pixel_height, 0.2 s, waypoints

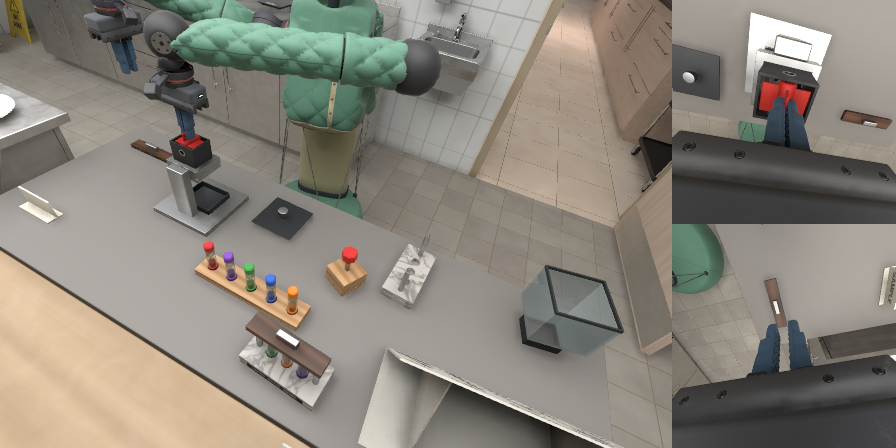R -479 386 885, 0 100 0, -45 0 -89, 12. L -299 457 722, -1 100 -1, -89 0 45, 2. Base. Camera 687, 8 70 71, 99 -12 0

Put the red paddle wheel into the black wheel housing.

R128066301500500500500 L188136220501500499498 B499500500
